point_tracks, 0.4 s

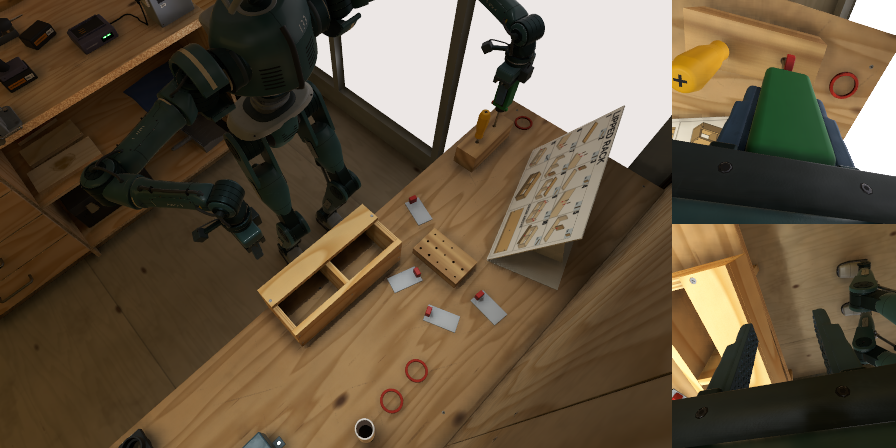R -204 52 1056, 7 49 87, -66 -63 41, 50. L 478 -364 1244, 8 49 87, 70 -65 30, 42. Base. Camera 1147, -8 -48 -87
0: (236.9, 219.7, 0.952)
1: (258.5, 254.5, 1.042)
2: (241.5, 235.2, 1.070)
10: (516.1, 59.3, 1.140)
11: (510.8, 87.7, 1.254)
12: (497.8, 99.9, 1.235)
base: (0.000, 0.000, 0.000)

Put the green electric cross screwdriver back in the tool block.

0: (236.7, 219.7, 0.952)
1: (258.4, 254.5, 1.042)
2: (241.4, 235.2, 1.070)
10: (512.4, 69.9, 1.171)
11: (506.6, 97.7, 1.283)
12: (496.0, 107.8, 1.268)
